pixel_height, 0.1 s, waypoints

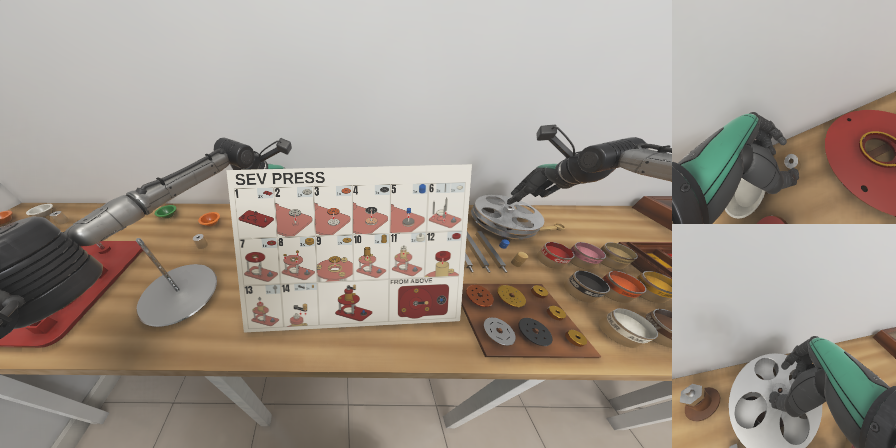R 493 337 526, -29 92 25, 64 0 77, 25, tips 15 20 124, 15 75 126, 6 44 74, -10 40 66, -21 39 60. L -137 368 563, 32 95 -1, -1 0 -100, 26, tips 15 -18 124, 15 -75 125, 6 -44 74, -10 -40 66, -21 -39 60. Base. Head 0 32. Camera 436, 0 64 77, 100 0 0

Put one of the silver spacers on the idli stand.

R513195099500499500499t500500500i501499499m500500500r500500500l500501500 L289197064500500501499t500500501i500500501m500500500r500500499l500500500 B500500500 E500499
